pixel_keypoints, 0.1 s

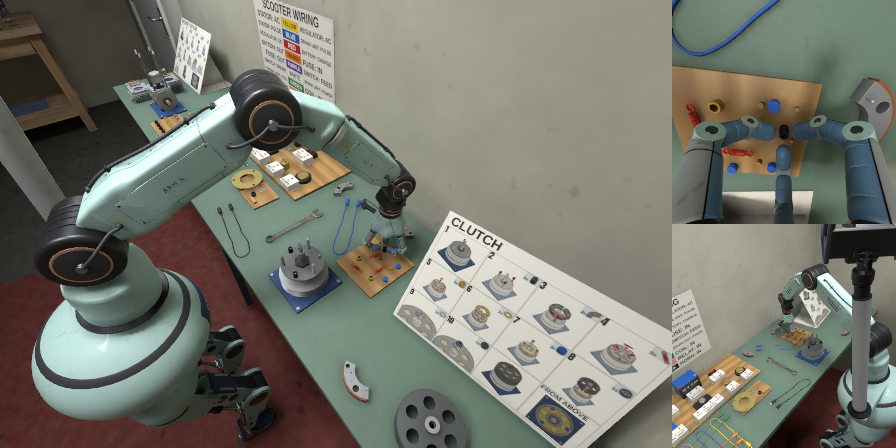R 142 69 909, 1 68 73, 97 -19 16, 21, tips 0 -18 132, 16 9 132, -16 9 132. Base. Camera 736, -2 -68 -73

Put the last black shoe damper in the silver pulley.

R552495509538539507554534509t500499500i501500500m499500500 B500500500
